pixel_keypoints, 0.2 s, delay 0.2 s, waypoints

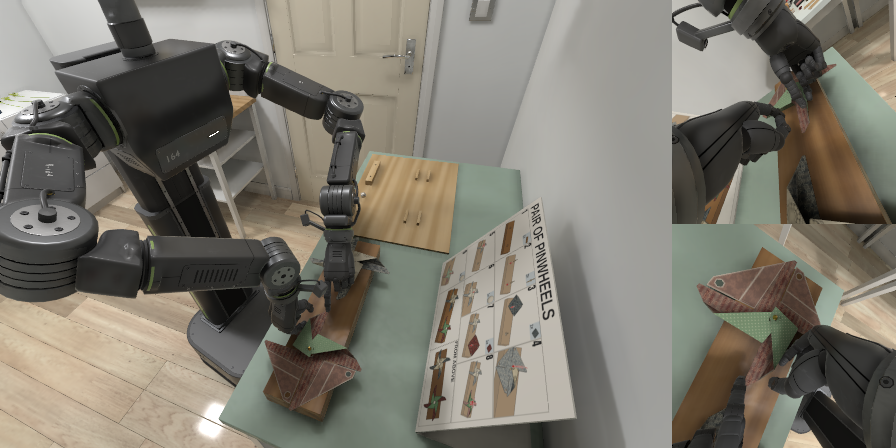R -65 201 680, 40 25 88, -44 90 -5, 11, tips 13 23 105, 13 55 105, 5 37 63, -8 34 55, -18 33 50. L -2 147 712, 7 76 65, 6 -65 76, 0, tips 28 -65 80, 24 -93 102, 5 -34 54, -8 -32 49, -18 -31 46. Base. Camera 1438, -6 -74 -67

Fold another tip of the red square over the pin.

R404650472443639476438654477t500501500i500500500m500499500r500500500l500500500 L492542498496592498496603499t501499500i500501501m500500500r500500500l501500500 B500500500
